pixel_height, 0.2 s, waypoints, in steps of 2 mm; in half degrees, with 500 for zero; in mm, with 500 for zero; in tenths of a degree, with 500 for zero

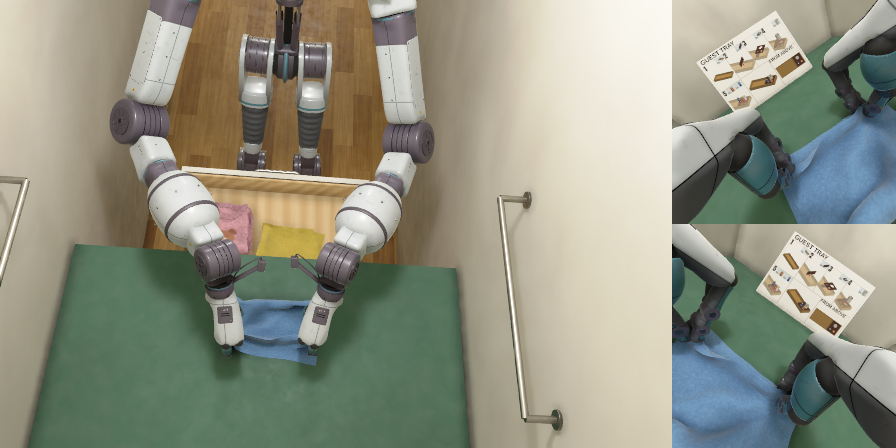R -82 1541 457, 3 100 -2, 9 -3 -100, 0, tips 18 40 152, 26 59 154, 6 62 154. L 97 1535 463, -6 100 -2, 17 3 98, 0, tips 20 -44 152, 32 -53 152, 6 -57 152. Base. Camera 2385, 10 88 46, 99 -11 0

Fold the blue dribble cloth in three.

R233337426501497498501t506524492i502484493m501494497 L306337427499499499500t504479492i497509496m501504498 B500500500
